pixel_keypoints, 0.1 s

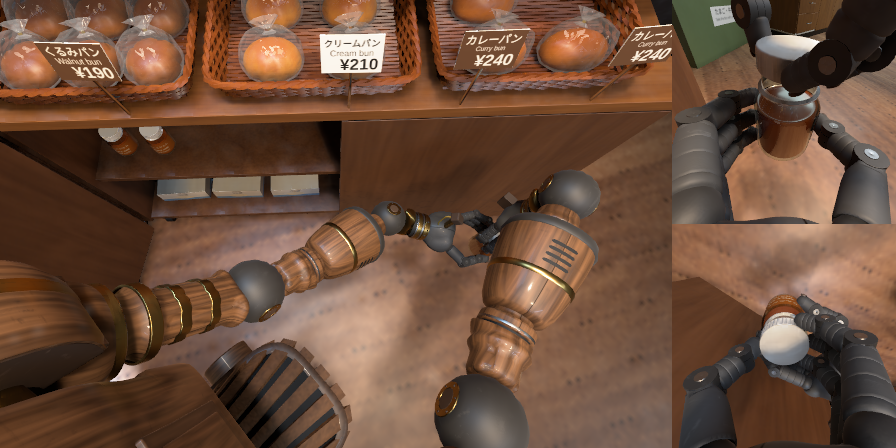R 343 25 749, 0 29 96, -74 64 -19, 42, tips 0 -30 144, 23 19 146, 0 30 146, -23 19 146. L 337 43 815, 96 24 15, -19 94 -28, 50, tips 0 36 144, 23 -31 146, 0 -32 146, -23 -33 146. Camera 1254, 0 -29 -96

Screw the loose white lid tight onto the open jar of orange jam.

R688492508667506505652527509t500531488i500482493m500479494r500483493 L597508499644544502646509497t500464487i500521494m500521495r500520495
